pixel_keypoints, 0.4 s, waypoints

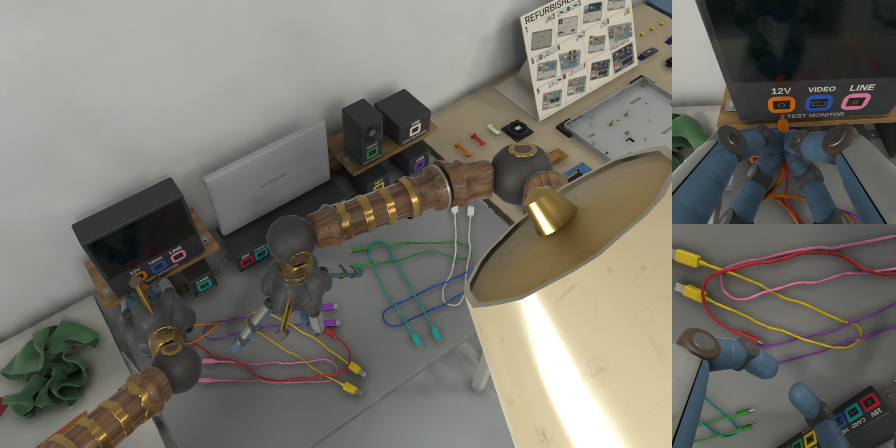R -74 179 1189, 0 54 84, -57 -69 45, 22, tips 0 -21 163, 146 0 157, 0 21 163, -146 0 158. L -382 150 1189, -43 -30 85, 41 -91 -12, 2, tips 0 10 177, 10 0 177, 2 -12 178, -12 2 178. Base. Camera 1184, -5 -60 -80

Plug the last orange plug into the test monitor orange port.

R470585513477641507475619509t500500500i500500500m500500500r499500500 L324646501316602501313612500t500487492i481500487m498521486r522499485 B500500500
